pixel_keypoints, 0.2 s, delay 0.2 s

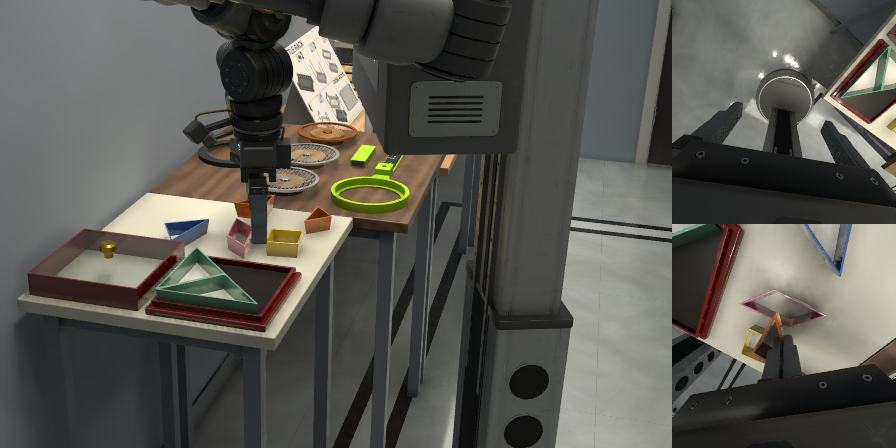R -161 -46 1968, 2 95 31, -52 -25 82, 2. L -109 -9 1388, -2 92 39, -10 -39 91, 110. Camera 821, 2 -92 -39

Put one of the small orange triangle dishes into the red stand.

R393404452393498452394494451 L421367500
